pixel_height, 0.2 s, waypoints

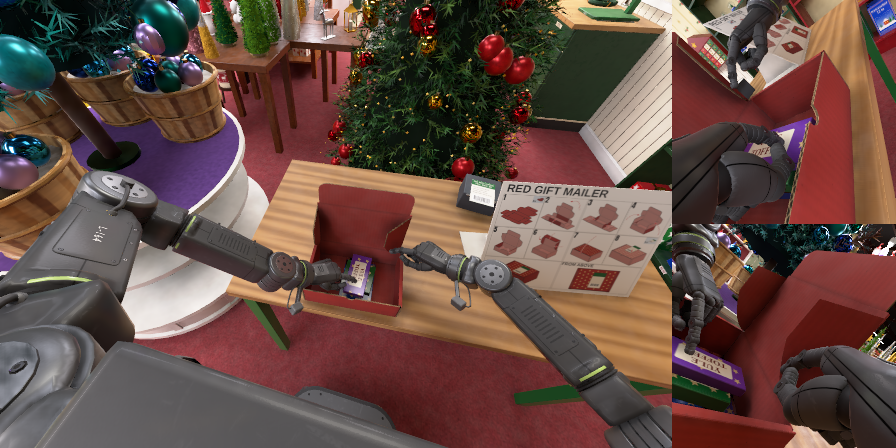R 188 588 332, -41 87 27, -63 -48 61, 0, tips 27 66 79, 25 90 103, 4 34 54, -9 32 50, -18 31 46. L -4 642 292, 20 98 5, -90 20 -39, 0, tips 28 -65 79, 24 -95 101, 5 -34 54, -8 -32 49, -19 -32 46. Base. Head 15 52. Camera 683, 0 78 62, 100 0 0

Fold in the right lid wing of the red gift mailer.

R399253093510516504500t501500501i502505498m500499500r500499500l500500500 L334286037499500501500t500500500i499512504m500500500r500500500l501500500 B500500500
